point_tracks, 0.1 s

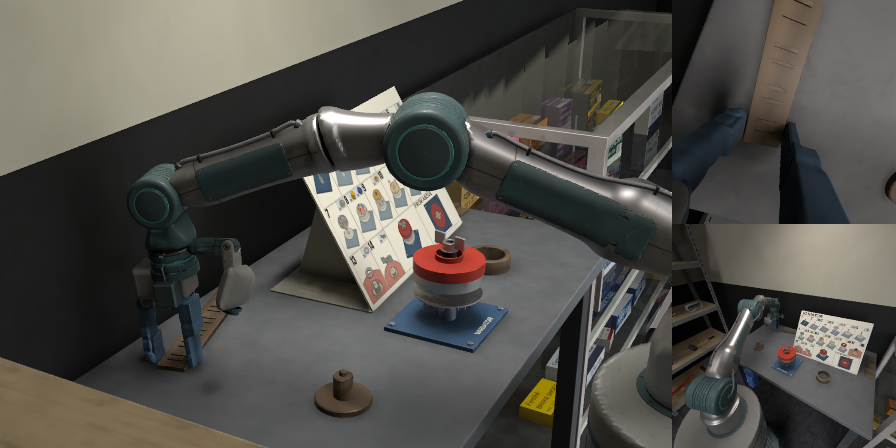R -212 192 1400, 11 93 35, 96 -2 -27, 47. Base. Camera 719, -1 -93 -38
0: (175.9, 279.8, 1.358)
1: (169.0, 354.0, 1.409)
2: (211.0, 355.0, 1.391)
base: (0.000, 0.000, 0.000)

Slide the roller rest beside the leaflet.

0: (175.5, 281.3, 1.359)
1: (168.7, 355.3, 1.410)
2: (210.6, 356.3, 1.392)
